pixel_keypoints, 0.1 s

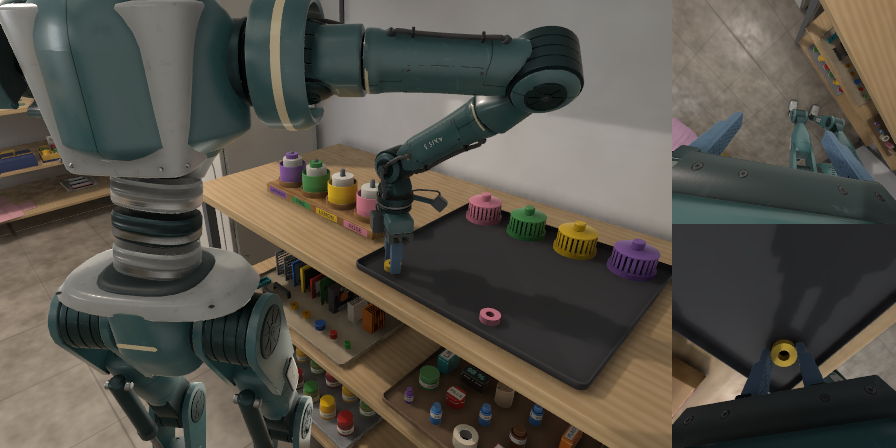R 115 77 906, 3 89 45, 13 44 -89, 33. L -504 -212 986, 2 89 45, 99 6 -16, 110. Base. Camera 502, -2 -89 -45

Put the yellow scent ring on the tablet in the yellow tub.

R556454494551527492556545497 L258271500 B500500500
